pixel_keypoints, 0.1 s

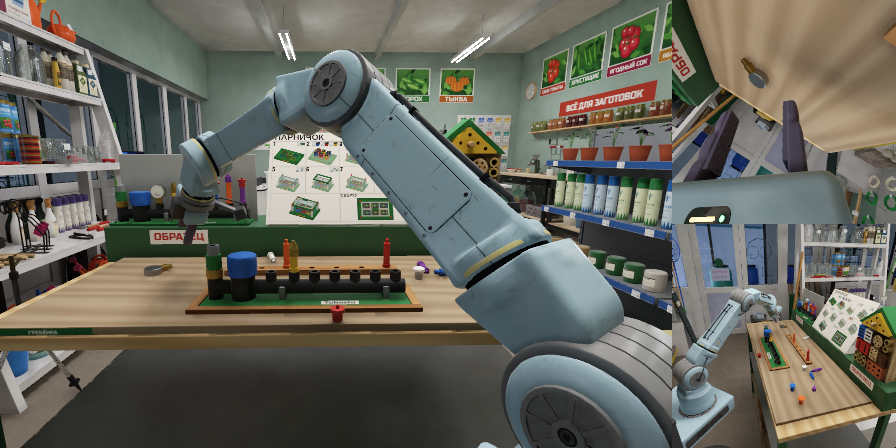R -316 28 759, -39 78 49, 47 63 -62, 48. Base. Camera 288, 0 -98 -18

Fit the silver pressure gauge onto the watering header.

R349462498338511504351542522 B500500500
